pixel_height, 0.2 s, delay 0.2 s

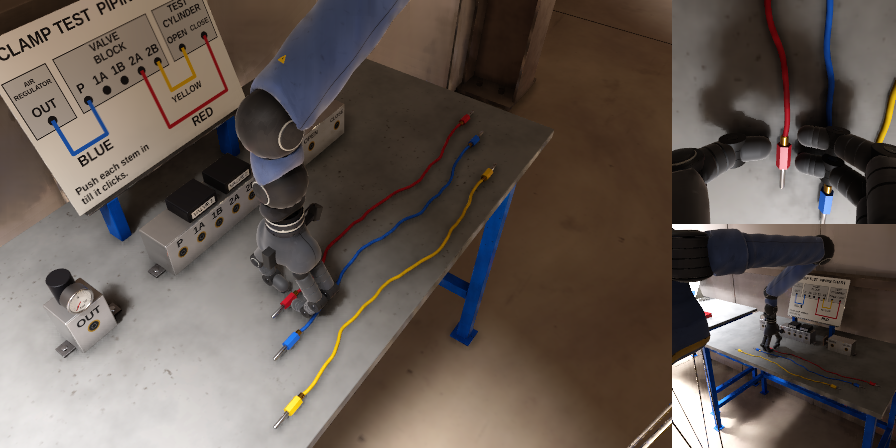R -78 799 587, 1 100 -1, 79 -1 -61, 24, tips 0 -24 159, 15 23 160, -15 23 160. Base. Camera 807, 0 73 69, 100 1 0

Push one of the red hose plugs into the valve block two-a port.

R293297001500500500501t500500500i500500500m500500500 B500500500
